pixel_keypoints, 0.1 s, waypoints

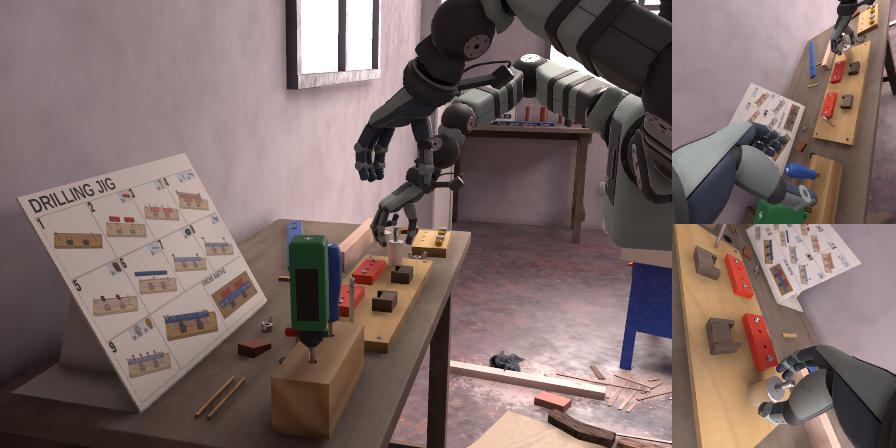R 121 32 1415, -1 97 22, -97 4 -24, 41, tips 12 12 105, 20 66 105, 6 66 106, -8 34 55. L 80 -61 882, -1 97 23, 69 17 -71, 66, tips 13 0 105, 17 -79 105, 3 -79 105, -11 -79 102. Base. Camera 432, 0 -97 -23

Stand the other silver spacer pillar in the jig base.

R560400491575487493543490492t500500500i500500500m500499500r500500500 L565282499t501500499i500500500m500500500r500500500 B500500500
